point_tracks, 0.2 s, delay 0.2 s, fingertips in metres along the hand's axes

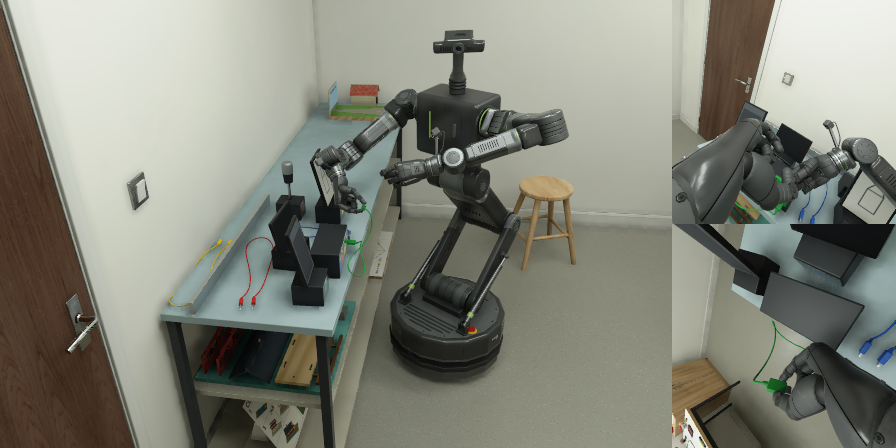R 86 -61 1978, 81 40 -42, -37 92 16, 5, tips 15 33 124, 15 62 125, 7 45 63, -10 42 56, -22 42 51. L 165 -162 1893, -62 17 76, 75 -14 64, 13, tips 18 -27 107, 17 -67 108, 6 -43 74, -10 -40 67, -21 -39 60. Base. Camera 1078, -5 -88 -47
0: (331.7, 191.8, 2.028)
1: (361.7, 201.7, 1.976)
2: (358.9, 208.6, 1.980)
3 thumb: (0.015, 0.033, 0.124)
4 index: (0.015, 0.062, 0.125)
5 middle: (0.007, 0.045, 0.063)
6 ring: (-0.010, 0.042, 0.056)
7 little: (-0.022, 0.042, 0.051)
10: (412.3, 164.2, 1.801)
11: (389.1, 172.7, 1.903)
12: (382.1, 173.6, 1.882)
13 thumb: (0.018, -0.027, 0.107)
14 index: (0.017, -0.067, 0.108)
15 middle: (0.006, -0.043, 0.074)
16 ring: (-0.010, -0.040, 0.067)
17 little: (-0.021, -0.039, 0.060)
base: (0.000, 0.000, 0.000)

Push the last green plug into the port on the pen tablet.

0: (335.2, 192.9, 2.032)
1: (366.2, 200.1, 1.981)
2: (364.7, 205.7, 1.984)
3 thumb: (0.018, 0.060, 0.112)
4 index: (0.021, 0.034, 0.112)
7 little: (-0.021, 0.041, 0.051)
10: (411.9, 170.3, 1.777)
11: (391.8, 174.1, 1.887)
12: (383.7, 172.8, 1.869)
14 index: (0.017, -0.068, 0.108)
15 middle: (0.006, -0.044, 0.074)
16 ring: (-0.009, -0.040, 0.067)
